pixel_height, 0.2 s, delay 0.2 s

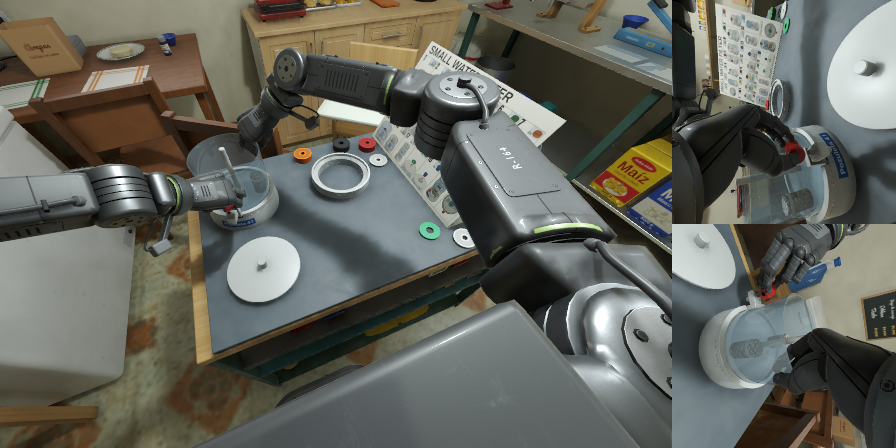R -186 375 495, -25 91 34, -80 0 -60, 0, tips 12 34 104, 19 45 105, 2 45 105, -8 34 52, -17 33 47. L -231 400 345, -21 82 53, -93 0 -36, 17, tips 14 -27 104, 21 -55 106, 5 -57 106, -9 -36 47, -18 -35 43. Base. Head -22 54. Camera 533, 0 81 59, 100 0 0

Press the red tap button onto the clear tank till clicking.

R257148158500500500500t504524488i497488494m502488493r500500497l500500497 L227206125499500498485t503481493i497514495m500512495r500500500l500501500 B500500500
